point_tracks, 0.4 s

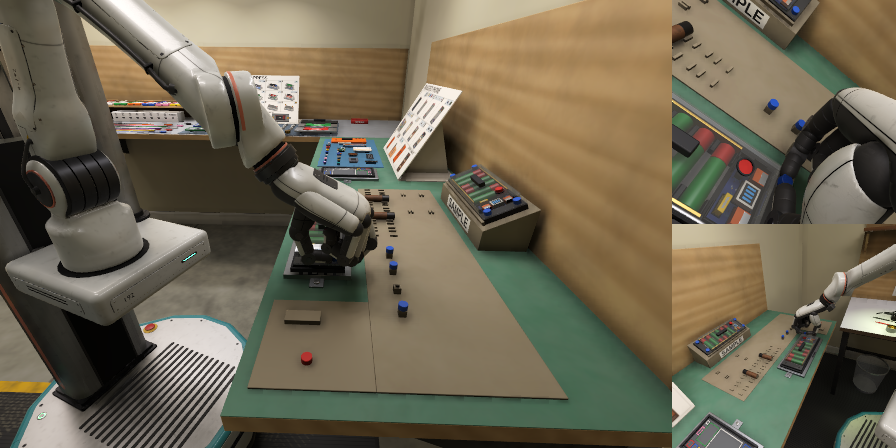R 0 73 522, 0 88 47, 100 0 0, 0, tips 24 51 150, 27 79 152, 9 64 89, -14 61 80, -31 59 72. Base. Camera 1143, 1 -89 -46
0: (334.6, 201.7, 0.466)
1: (329.0, 265.7, 0.522)
2: (340.6, 265.8, 0.522)
3: (0.024, 0.051, 0.150)
4: (0.027, 0.079, 0.152)
5: (0.009, 0.064, 0.089)
6: (-0.014, 0.061, 0.080)
7: (-0.031, 0.059, 0.072)
base: (0.000, 0.000, 0.000)

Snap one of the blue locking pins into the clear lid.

0: (333.8, 212.3, 0.480)
1: (327.3, 273.7, 0.535)
2: (338.6, 273.8, 0.536)
3: (0.028, 0.074, 0.141)
4: (0.031, 0.058, 0.143)
6: (-0.014, 0.062, 0.079)
7: (-0.030, 0.059, 0.073)
base: (0.000, 0.000, -0.001)
